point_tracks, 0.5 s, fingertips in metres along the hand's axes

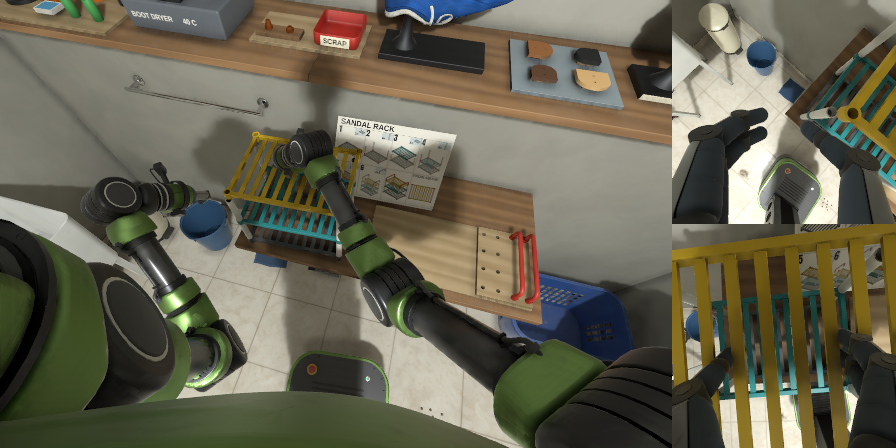R -104 -153 857, 9 11 99, 97 20 -11, 105, tips 0 -61 145, 12 62 146, -12 60 146. L -384 -52 762, -17 6 98, 92 -34 18, 36, tips 0 27 145, 12 -26 146, -12 -26 146. Base. Camera 984, 0 -49 -87
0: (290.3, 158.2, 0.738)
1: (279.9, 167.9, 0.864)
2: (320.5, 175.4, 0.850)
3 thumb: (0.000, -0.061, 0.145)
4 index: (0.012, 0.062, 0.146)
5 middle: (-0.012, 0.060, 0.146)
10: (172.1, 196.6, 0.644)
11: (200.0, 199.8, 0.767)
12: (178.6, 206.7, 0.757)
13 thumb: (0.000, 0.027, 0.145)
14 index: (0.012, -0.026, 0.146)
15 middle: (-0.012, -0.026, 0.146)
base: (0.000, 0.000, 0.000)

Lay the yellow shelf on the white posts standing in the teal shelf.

0: (287.5, 162.9, 0.755)
1: (280.0, 172.1, 0.880)
2: (314.9, 178.6, 0.869)
3 thumb: (0.000, -0.031, 0.146)
4 index: (0.012, 0.036, 0.148)
5 middle: (-0.012, 0.036, 0.148)
10: (172.1, 196.6, 0.644)
11: (200.1, 199.8, 0.767)
12: (178.6, 206.7, 0.756)
